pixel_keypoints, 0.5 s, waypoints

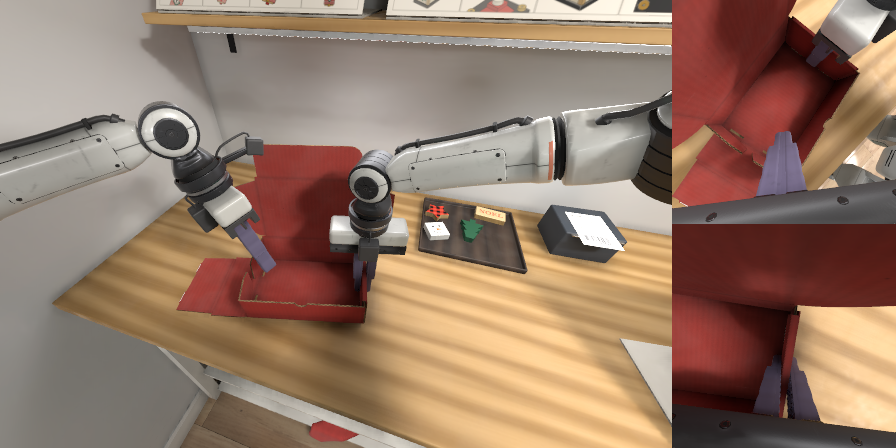R 55 124 555, 0 75 67, 100 4 -4, 9. L -128 71 488, 30 72 62, 62 35 -70, 0. Base. Head 0 42. Camera 492, 0 -74 -67

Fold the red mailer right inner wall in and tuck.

R530528500521587500531588501 L406520433464568457453571454 B500500500 E501500
